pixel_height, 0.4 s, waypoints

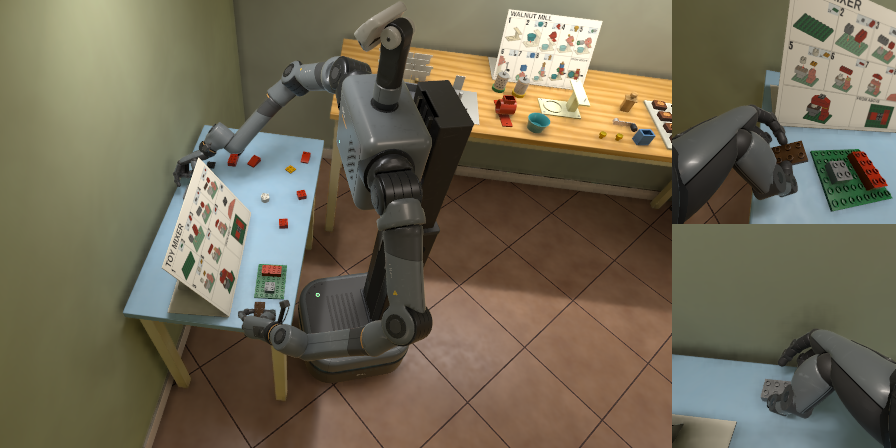R -450 1275 1154, -7 79 -61, -97 10 24, 28, tips 17 15 124, 26 77 125, 6 44 75, -13 40 67. L -139 1282 650, 2 67 74, 99 -14 10, 14, tips 18 -25 108, 26 -66 110, 6 -45 64, -14 -43 57. Base. Camera 1328, 6 79 62, 100 -7 0

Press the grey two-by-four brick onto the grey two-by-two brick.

R187185042500500500501t500500500i500500500m500500500r500500500 L258311046500500500486t501497498i500506498m500500500r500500499 B500500500
